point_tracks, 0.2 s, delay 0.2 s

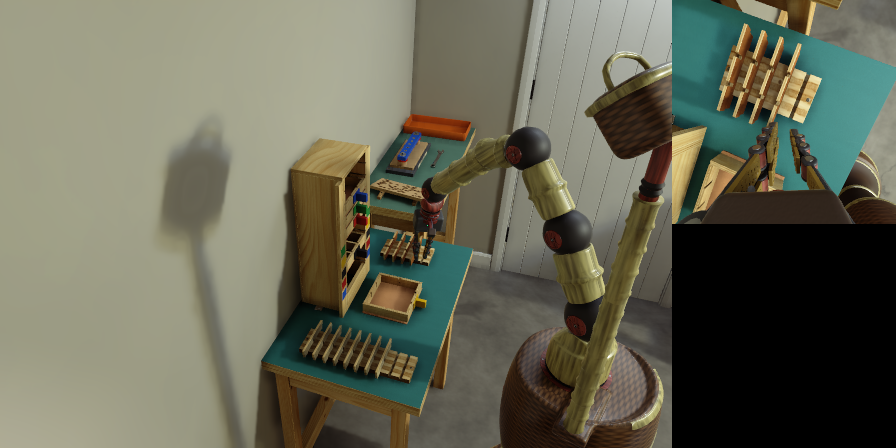R 295 101 1957, -6 76 65, 100 2 6, 19. Base. Camera 1268, -3 -82 -56
0: (425.6, 226.1, 1.879)
1: (414.4, 252.0, 1.956)
2: (425.4, 252.2, 1.958)
base: (0.000, 0.000, 0.000)

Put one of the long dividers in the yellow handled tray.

0: (419.8, 215.8, 1.931)
1: (411.5, 242.3, 2.006)
2: (422.3, 244.0, 1.998)
